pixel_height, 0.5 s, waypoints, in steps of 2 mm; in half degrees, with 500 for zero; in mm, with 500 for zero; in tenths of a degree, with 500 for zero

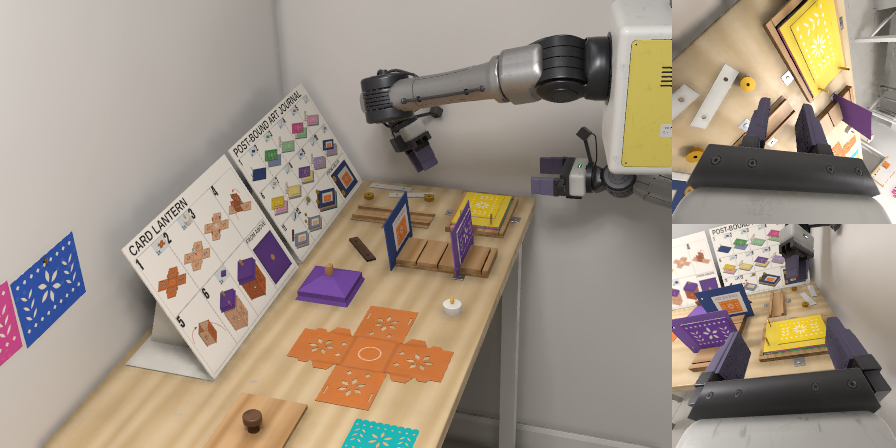R 404 986 2005, -93 6 36, 36 0 93, 94. L 154 1007 2144, 44 84 -31, 33 -48 -82, 34. Base. Camera 1937, -3 47 88, 100 6 0

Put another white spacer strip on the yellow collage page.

R540174475 L399169450539548531500 B500500500
